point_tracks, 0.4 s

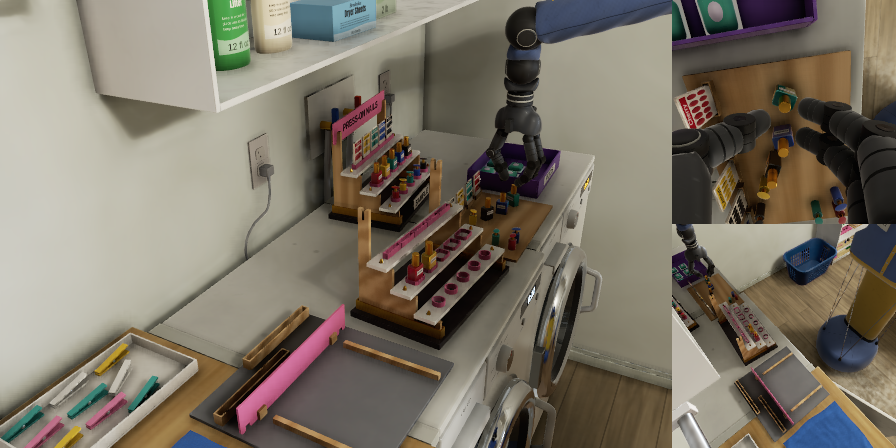R 434 -120 1568, 5 89 45, 74 27 -62, 23, tips 0 -24 177, 15 22 178, -15 22 178. Camera 720, -4 -89 -46
0: (516.5, 126.9, 1.514)
1: (504.5, 172.0, 1.581)
2: (520.6, 176.1, 1.555)
3: (0.000, -0.024, 0.177)
4: (0.015, 0.022, 0.178)
5: (-0.015, 0.022, 0.178)

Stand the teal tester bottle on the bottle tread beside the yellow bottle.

0: (516.4, 133.2, 1.520)
1: (504.3, 177.6, 1.589)
2: (520.3, 182.0, 1.561)
